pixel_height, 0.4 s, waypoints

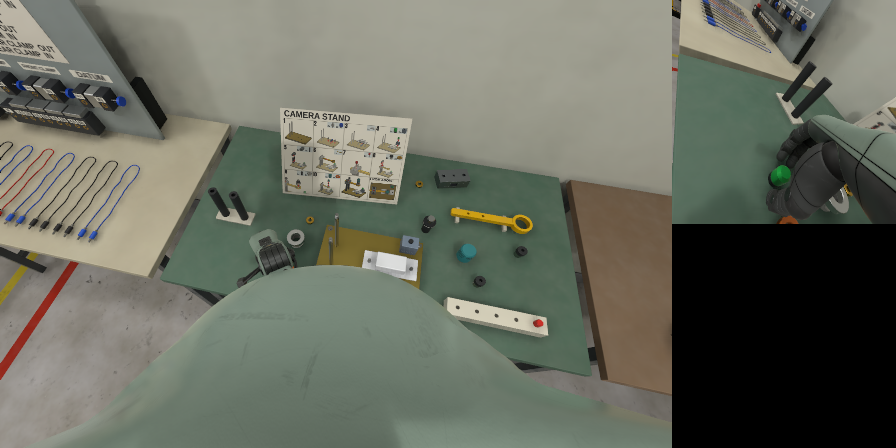R -218 912 380, 0 100 0, -46 0 89, 45, tips 20 23 149, 30 87 150, 8 87 150, -13 48 80. Base. Camera 942, 0 87 49, 100 0 0

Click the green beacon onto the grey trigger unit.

R267259026500500500490t500506500i500494500m500494500r500500500 B500500500
